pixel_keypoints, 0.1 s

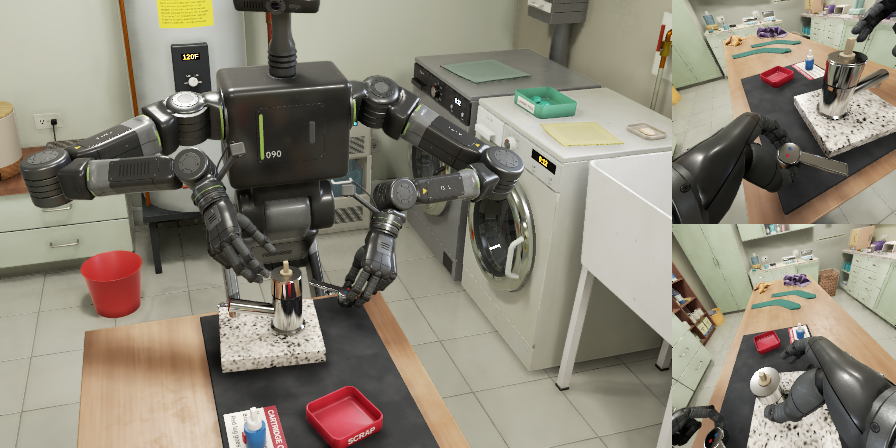R -130 67 1300, 70 66 27, -11 47 -87, 75, tips 15 2 124, 24 92 126, 6 92 125, -10 40 67, -21 39 60. L 28 140 1435, -49 80 34, -16 -46 87, 33, tips 16 -22 124, 24 -70 126, 6 -68 125, -10 -43 56, -22 -42 51. Base. Camera 850, 0 -88 -47

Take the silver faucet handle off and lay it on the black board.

R380488500433533502423576498t500500500i500500500m499500500r500500500l500500500 L542543506511606500514620510t502481496i498512497m500505498r500501500l500500500 B500500500
